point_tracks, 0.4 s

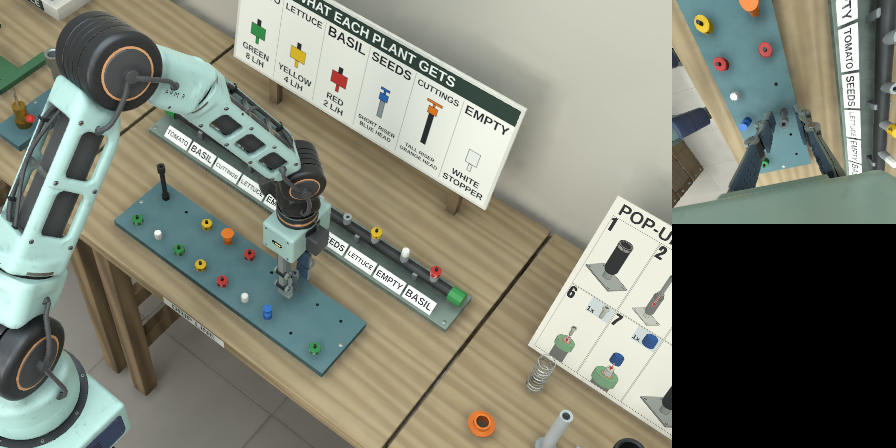R -69 90 1461, -6 59 81, 61 -62 49, 34. Base. Camera 1290, 6 -58 -81
0: (295.6, 235.5, 1.365)
1: (283.4, 287.5, 1.448)
2: (304.1, 266.4, 1.475)
base: (0.000, 0.000, 0.000)

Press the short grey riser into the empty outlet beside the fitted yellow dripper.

0: (294.8, 240.3, 1.375)
1: (282.9, 291.6, 1.459)
2: (303.4, 270.6, 1.486)
